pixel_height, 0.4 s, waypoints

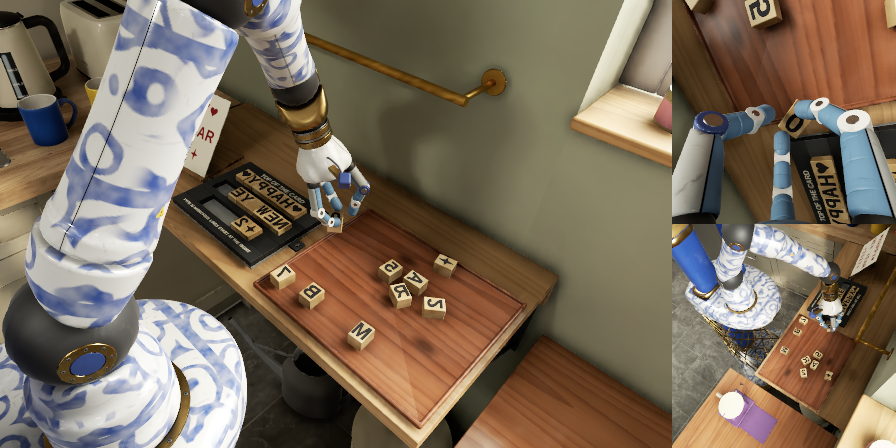R 32 524 646, 32 95 -1, -94 32 9, 26, tips 0 -19 144, 20 9 146, -21 9 146. Base. Camera 605, 3 65 76, 100 -4 0

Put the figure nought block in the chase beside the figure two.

R286199088499538502485i493499498m507499498 B500500500
